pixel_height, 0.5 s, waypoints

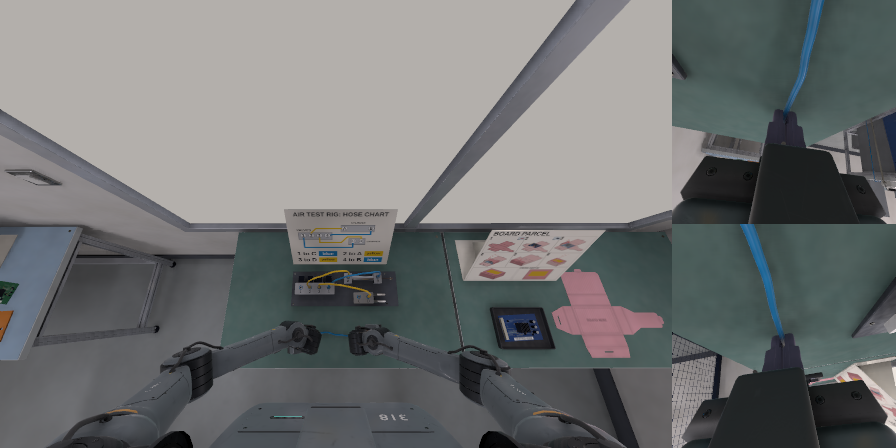R 196 1015 -94, 57 82 2, 1 -3 100, 5. L -204 1014 -98, -56 83 -2, 7 3 -100, 5. Base. Head 0 69. Camera 1046, 0 93 36, 100 0 0

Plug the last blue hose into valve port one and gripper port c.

R385333102533534538495 L281333106529473461495 B500500500 E500500
